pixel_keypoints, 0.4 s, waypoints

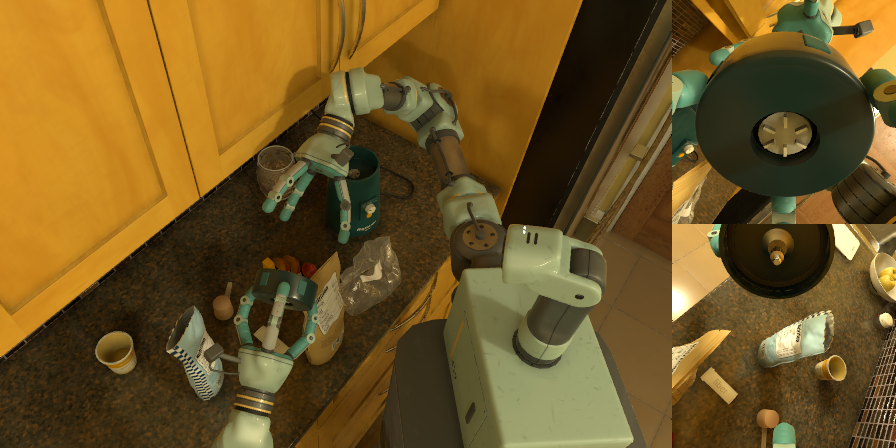R -62 -10 982, -37 93 -5, -92 -36 12, 142, tips 0 -82 147, 71 41 147, -71 41 147. L -88 121 933, 23 -92 33, 11 -31 -94, 97, tips 0 57 146, 48 -28 146, -49 -28 146. Base. Camera 2105, 1 -62 -78

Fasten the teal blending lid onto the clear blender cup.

R498381555497498567429426577t500500500i500499500m500500500 L425741444432609494455654461t500471496i462520490m539522490 B500500500
